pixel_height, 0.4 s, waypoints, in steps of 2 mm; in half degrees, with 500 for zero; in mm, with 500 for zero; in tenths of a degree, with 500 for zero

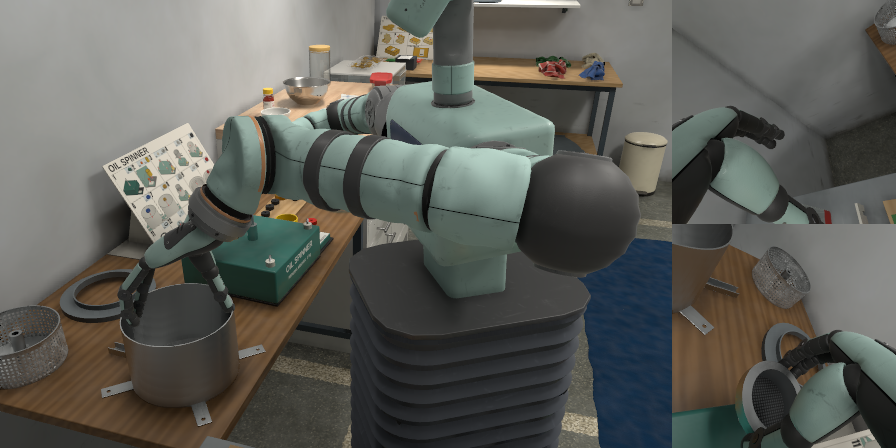R -303 600 1195, 0 100 0, -92 0 -39, 61, tips 13 1 105, 20 74 105, 5 74 105. L -174 357 528, 0 100 0, 99 0 15, 81, tips 13 10 103, 18 -89 104, 3 -90 105. Base. Camera 1501, 0 43 90, 100 1 0

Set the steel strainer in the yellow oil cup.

R230203459500508500485t500507501i500497500m500496500 L181307572500500500500 B500500500
